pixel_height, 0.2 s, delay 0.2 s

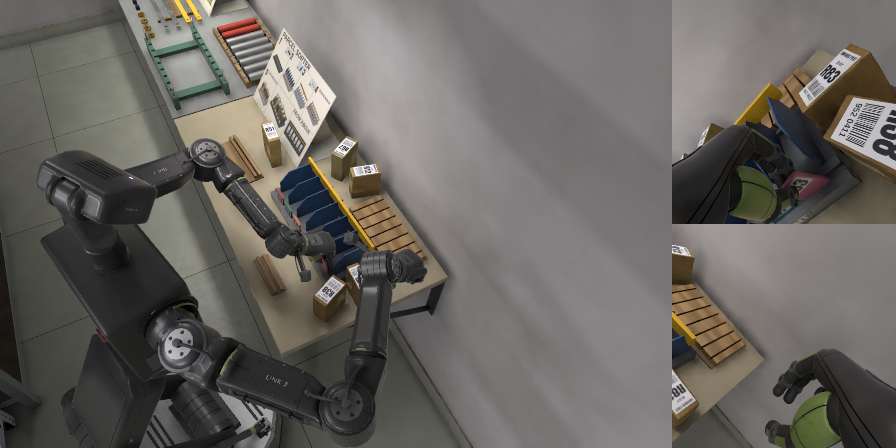R 168 1063 617, 1 100 2, 73 -2 68, 26, tips 15 26 125, 24 67 125, 6 67 125, -10 40 66, -22 39 59. L -20 1246 788, 1 98 18, -89 9 -45, 0, tips 15 -38 124, 24 -54 125, 7 -53 125, -10 -43 56, -22 -42 50. Base. Camera 1326, 1 81 59, 100 -1 0

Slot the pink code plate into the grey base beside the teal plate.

R398278262500500500499t500500500i500501500m500500500r500500500l500500500 L323263067515502508499t501488496i499505498m499508496r500500500l500500500 B500500500
